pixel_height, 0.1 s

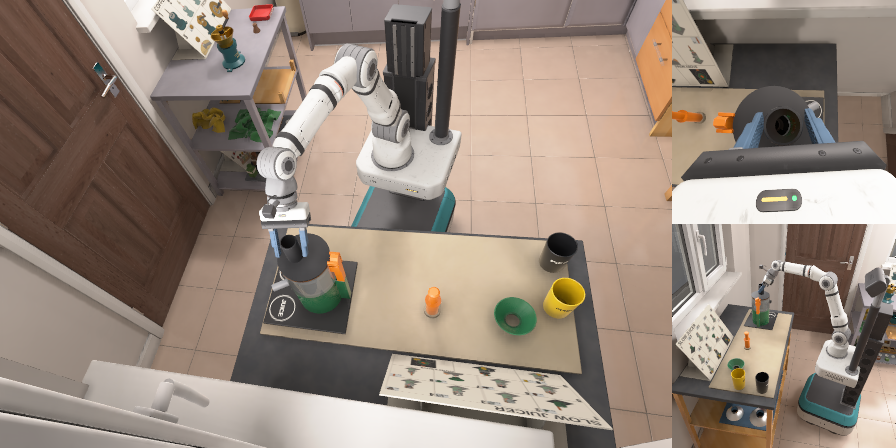R -249 864 491, -3 84 -54, -100 0 6, 58. Camera 1153, -13 83 54, 99 16 0

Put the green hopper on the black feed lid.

R289243305
